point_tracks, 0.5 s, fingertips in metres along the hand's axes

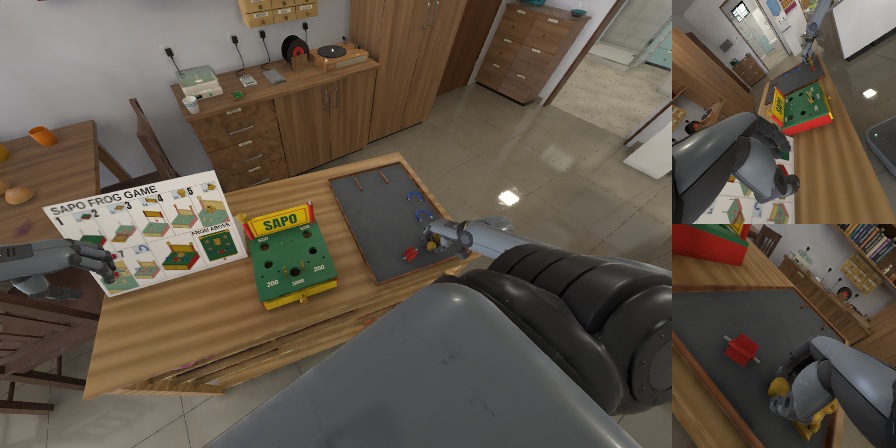R 327 69 818, 0 58 81, -57 -67 48, 21, tips 17 26 123, 25 65 124, 6 62 124, -13 41 61. L -468 115 459, 1 60 80, -73 56 -40, 35, tips 17 -21 123, 26 -72 125, 6 -73 124, -15 -73 121. Base. Head -33 54. Camera 1597, 0 -59 -81
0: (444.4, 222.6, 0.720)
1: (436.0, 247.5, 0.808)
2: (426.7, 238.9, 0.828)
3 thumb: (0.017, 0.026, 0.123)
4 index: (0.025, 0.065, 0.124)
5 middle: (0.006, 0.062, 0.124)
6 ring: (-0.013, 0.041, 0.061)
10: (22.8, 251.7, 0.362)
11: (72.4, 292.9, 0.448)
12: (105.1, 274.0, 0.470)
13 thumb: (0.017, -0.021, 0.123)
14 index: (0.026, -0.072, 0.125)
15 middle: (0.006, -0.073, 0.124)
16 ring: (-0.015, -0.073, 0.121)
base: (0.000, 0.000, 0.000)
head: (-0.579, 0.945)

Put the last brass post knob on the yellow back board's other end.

0: (445.1, 216.6, 0.699)
1: (434.8, 241.4, 0.790)
2: (428.6, 236.0, 0.802)
3 thumb: (0.019, 0.039, 0.120)
4 index: (0.024, 0.058, 0.123)
5 middle: (0.006, 0.056, 0.122)
6 ring: (-0.013, 0.042, 0.057)
10: (22.6, 251.8, 0.362)
11: (72.3, 292.9, 0.448)
12: (105.0, 274.0, 0.470)
16 ring: (-0.015, -0.072, 0.121)
head: (-0.578, 0.945)
